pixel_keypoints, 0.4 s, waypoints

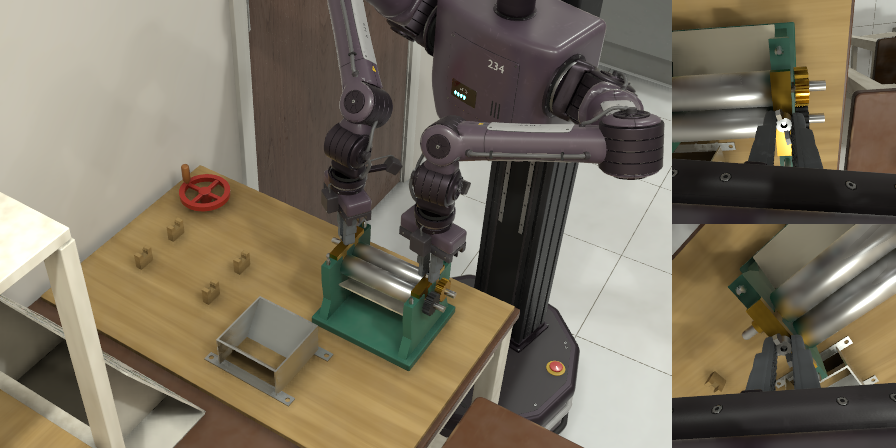R 20 19 1820, -1 74 67, 40 62 -68, 13. L 167 86 1750, 0 74 68, 74 46 -49, 13. Base. Camera 1432, 0 -74 -67

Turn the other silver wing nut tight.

R510440499509508498510519502 L597496500595575501588564499 B500500500
